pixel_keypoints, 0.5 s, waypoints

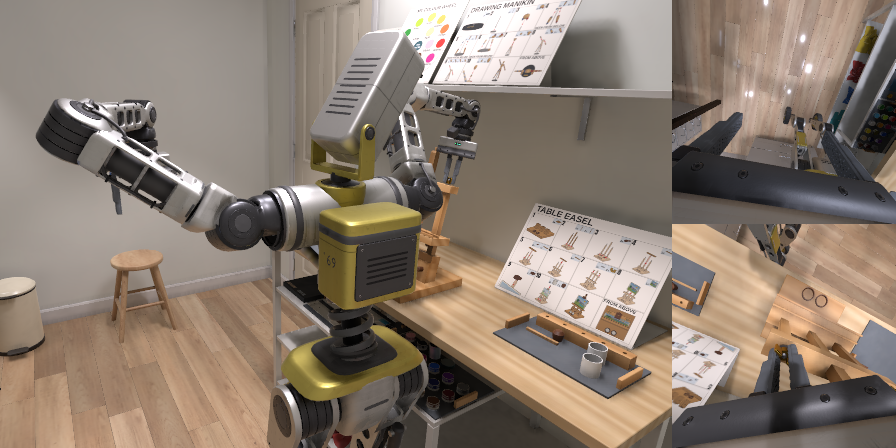R 344 -135 1388, -21 96 17, -93 -25 27, 13. L -441 -43 1070, -3 96 29, 85 -13 51, 110. Base. Camera 612, 3 -96 -29

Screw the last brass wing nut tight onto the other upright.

R622374500613433496610432504 L307395500
